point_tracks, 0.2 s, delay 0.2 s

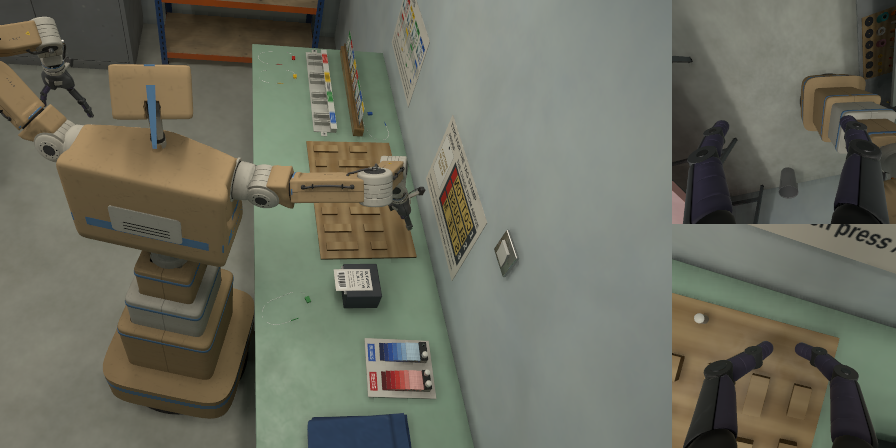R 234 -11 1890, 23 50 83, 34 76 -55, 25, tips 0 -21 146, 0 21 146. L -846 -363 1758, -15 60 79, 98 22 2, 126, tips 0 75 146, 0 -74 147. Base. Camera 1528, 15 -60 -79
0: (399.4, 200.8, 1.790)
1: (401.6, 214.8, 1.903)
2: (407.0, 224.9, 1.878)
3: (0.000, -0.021, 0.146)
4: (0.000, 0.021, 0.146)
10: (56.3, 76.6, 1.663)
11: (88.5, 112.4, 1.759)
12: (42.7, 102.1, 1.756)
13: (0.000, 0.075, 0.146)
14: (0.000, -0.074, 0.147)
base: (0.000, 0.000, 0.000)

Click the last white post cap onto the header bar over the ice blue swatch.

0: (398.7, 184.7, 1.832)
1: (397.7, 197.3, 1.949)
2: (405.4, 206.2, 1.928)
10: (56.4, 76.6, 1.663)
11: (88.6, 112.4, 1.759)
12: (42.7, 102.2, 1.756)
